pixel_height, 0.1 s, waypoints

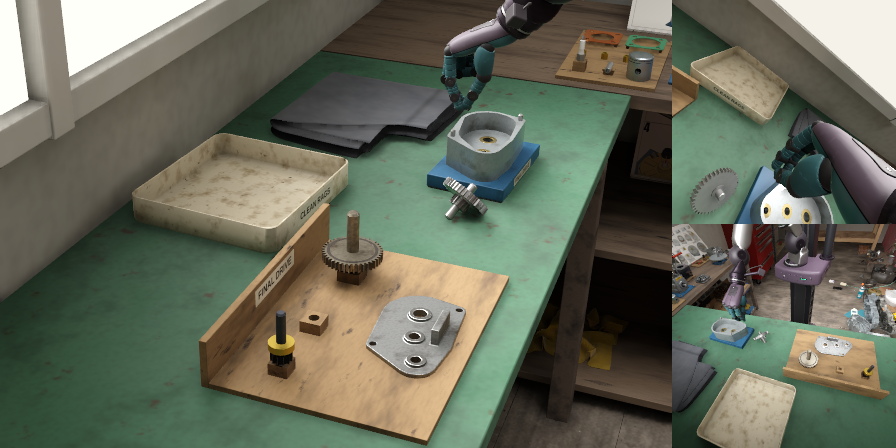R 203 604 1524, -4 100 -2, -90 -3 43, 0, tips 15 43 124, 24 52 125, 6 51 124, -10 41 60, -22 40 54. Camera 770, 1 47 88, 100 -1 0

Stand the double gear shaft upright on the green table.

R464101166500498499501t500501500i500499500m500501500r500500501l501500501
